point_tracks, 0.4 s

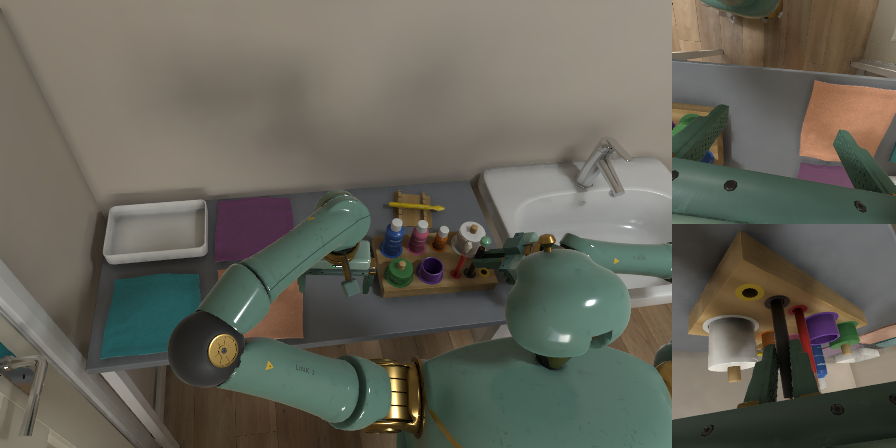R 325 79 1107, -67 9 74, -51 67 -54, 14. L -3 118 944, -6 61 79, -100 -3 -5, 110. Base. Camera 996, 6 -61 -79
0: (531.4, 256.3, 1.018)
1: (482.6, 253.2, 1.116)
2: (477.3, 263.8, 1.098)
10: (337.1, 248.8, 0.849)
11: (299.2, 284.0, 0.941)
12: (367.1, 285.6, 0.947)
base: (0.000, 0.000, 0.000)

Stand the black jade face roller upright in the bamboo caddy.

0: (528.4, 260.6, 1.030)
1: (480.2, 257.8, 1.127)
2: (475.6, 266.9, 1.112)
10: (337.0, 248.9, 0.849)
11: (299.1, 284.0, 0.941)
12: (367.0, 285.6, 0.947)
